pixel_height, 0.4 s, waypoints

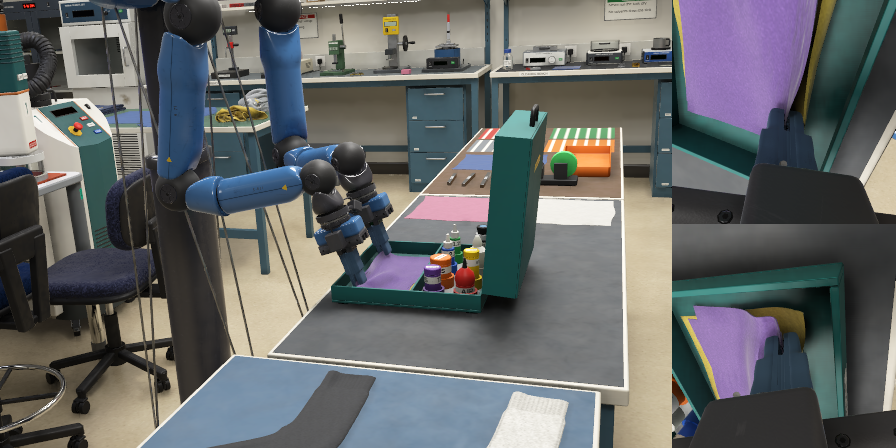R 12 547 1492, 31 94 -11, -89 33 30, 2. L 76 547 1676, 31 94 -11, -89 33 31, 2. Base. Camera 586, -2 28 96, 100 6 0

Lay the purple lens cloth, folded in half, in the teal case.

R358278039500500500518 L383248040500499499516 B500500500
